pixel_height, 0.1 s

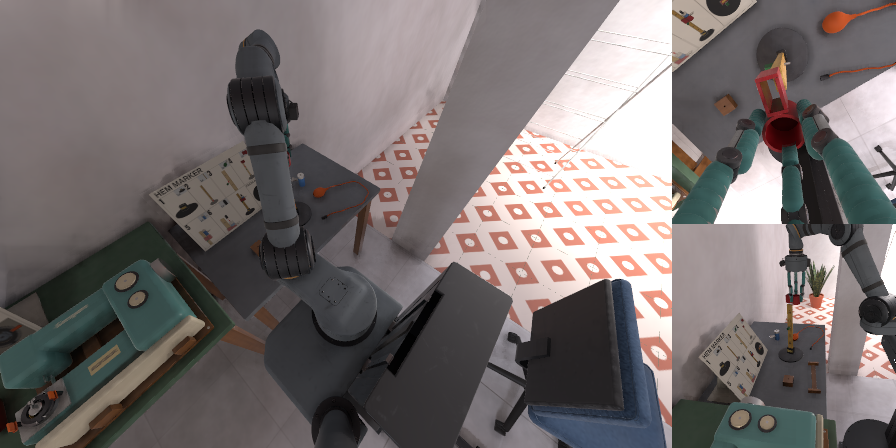R -180 504 626, 0 100 0, 52 1 85, 40. Camera 878, 0 82 57, 100 0 0

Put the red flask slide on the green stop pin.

R284158367501500500490
